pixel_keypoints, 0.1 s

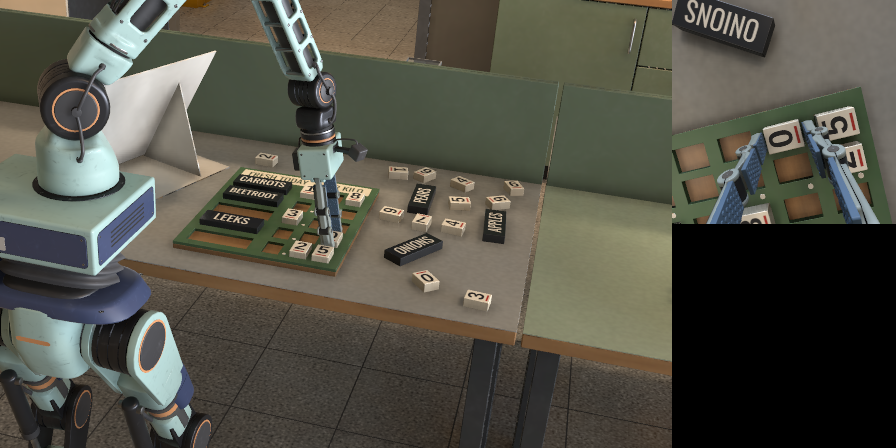R -10 11 1784, 12 90 42, -25 44 -87, 49. Base. Camera 850, 6 -89 -45

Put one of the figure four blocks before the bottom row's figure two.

R486413497498488497489511497 B500500500
